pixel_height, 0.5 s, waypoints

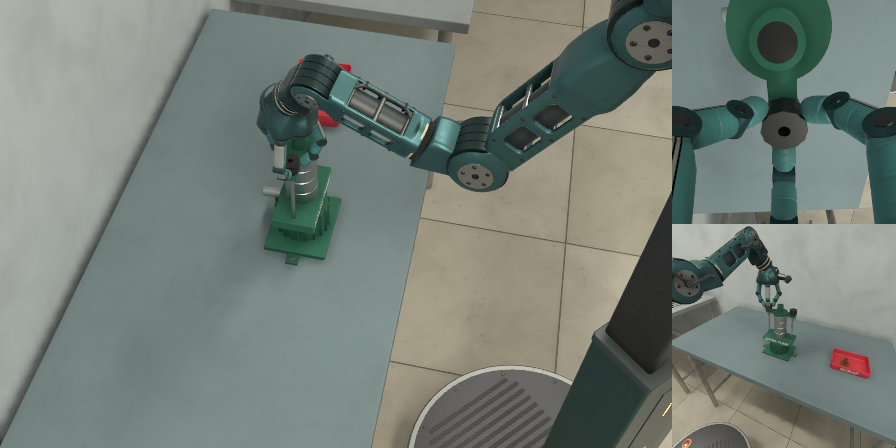R -78 1110 985, 0 100 0, 70 0 -72, 28, tips 0 -22 151, 19 11 151, -20 11 152. Base. Camera 1363, 0 79 61, 100 0 0

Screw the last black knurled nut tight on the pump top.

R290161252500623500483t500522488i473484482m529483480
